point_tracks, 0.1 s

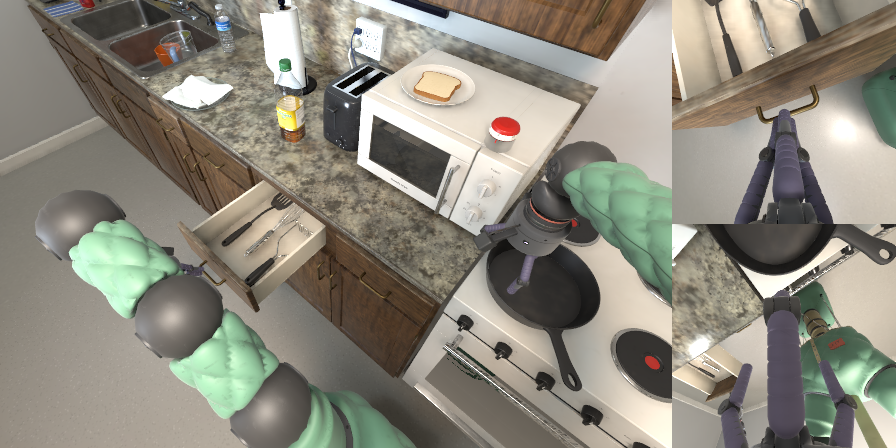R 326 76 650, 0 61 79, 74 53 -41, 102. L -397 135 986, 43 11 89, 78 46 -43, 2. Camera 1709, 0 -61 -80
0: (536.1, 225.2, 0.555)
1: (477.4, 245.2, 0.675)
2: (538.0, 282.6, 0.625)
10: (160.3, 270.3, 0.879)
11: (199.7, 271.6, 0.981)
12: (195.1, 267.7, 0.991)

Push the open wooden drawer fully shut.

0: (536.3, 225.3, 0.555)
1: (477.5, 245.2, 0.675)
2: (538.2, 282.7, 0.625)
10: (173.9, 263.2, 0.899)
11: (210.8, 264.2, 1.003)
12: (206.5, 260.9, 1.011)
